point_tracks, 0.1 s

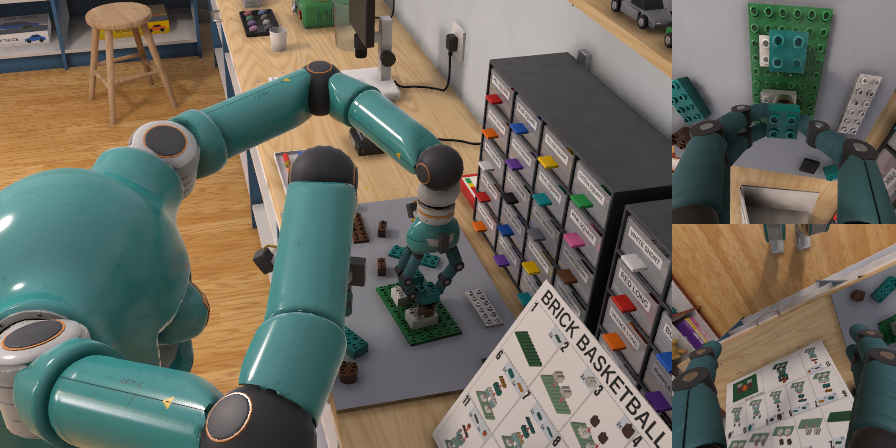R -11 146 985, 1 82 57, 18 -56 81, 126, tips 0 -75 146, 12 74 147, -12 74 147. L 156 109 1375, -1 83 55, 94 -18 29, 25, tips 0 20 145, 12 -22 147, -12 -22 146. Base. Camera 955, -1 -82 -57
0: (324.0, 265.0, 0.917)
1: (313.6, 387.2, 0.926)
2: (336.4, 304.4, 1.044)
3: (0.000, -0.075, 0.146)
4: (0.012, 0.074, 0.147)
5: (-0.012, 0.074, 0.147)
10: (432.8, 228.7, 1.309)
11: (439.3, 285.0, 1.382)
12: (415.0, 290.4, 1.369)
13: (0.000, 0.020, 0.145)
14: (0.012, -0.022, 0.147)
15: (-0.012, -0.022, 0.146)
base: (0.000, 0.000, 0.000)

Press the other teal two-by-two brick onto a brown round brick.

0: (324.2, 265.0, 0.917)
1: (313.7, 387.3, 0.927)
2: (336.4, 304.4, 1.044)
10: (433.6, 230.9, 1.312)
11: (435.3, 287.7, 1.383)
12: (419.1, 291.1, 1.374)
13: (0.000, -0.007, 0.131)
14: (0.012, 0.001, 0.138)
15: (-0.012, 0.001, 0.137)
